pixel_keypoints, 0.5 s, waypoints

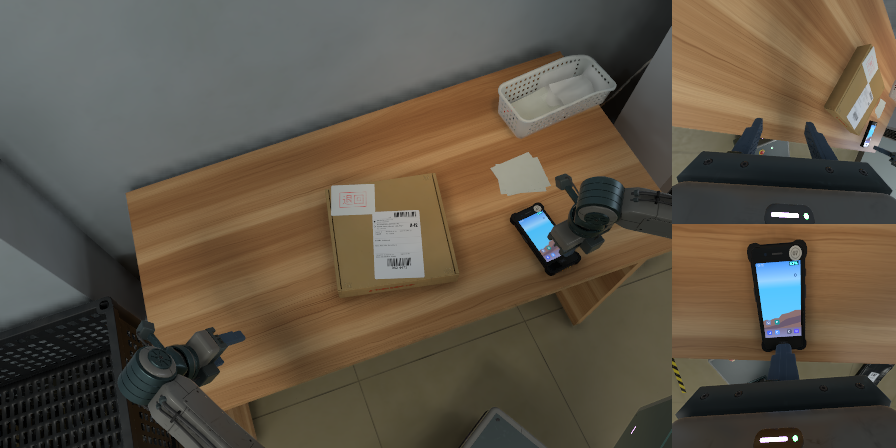R 484 53 1149, 10 45 89, 90 -43 11, 0. L -207 238 1045, 41 1 91, 64 -72 -28, 60. Camera 1904, -9 -45 -89

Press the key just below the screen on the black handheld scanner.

R742510525722549523729543523 L349705500
